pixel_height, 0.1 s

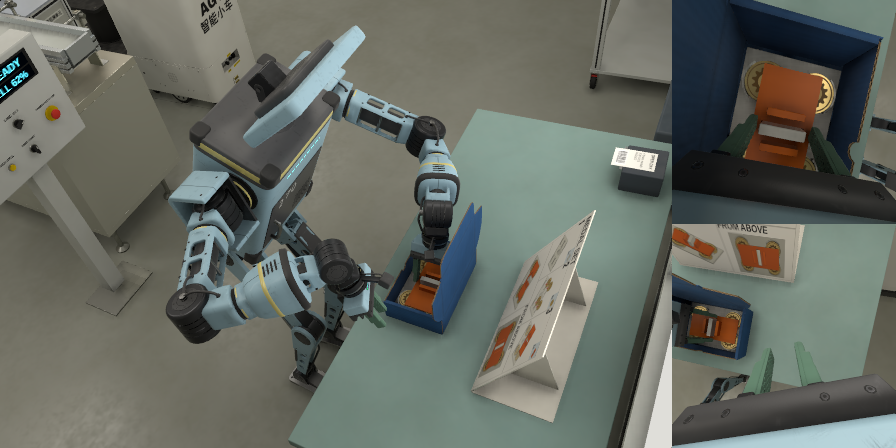R -95 1171 795, 35 94 -3, -9 0 -100, 30. L 28 1385 1034, -16 94 -30, -88 0 48, 71. Base. Camera 1423, -12 73 67, 99 16 0

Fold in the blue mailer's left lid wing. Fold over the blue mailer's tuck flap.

R389301268500500500493 L429272073500500500500 B500500500
